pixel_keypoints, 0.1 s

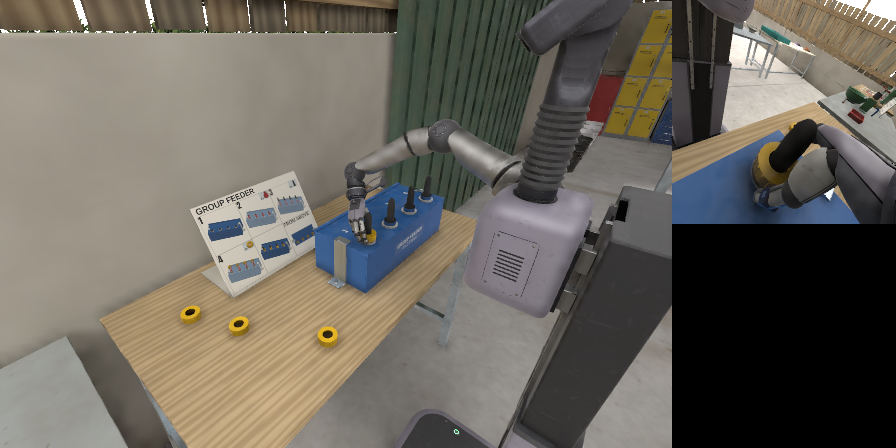R 97 32 1020, 35 87 35, -36 47 -81, 59, tips 12 4 105, 20 75 106, 5 75 105, -8 34 56. Base. Camera 713, 0 -86 -50

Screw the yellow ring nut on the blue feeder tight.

R517468477527506496533522500t500500500i500501500m500500500r500500500 B500500500
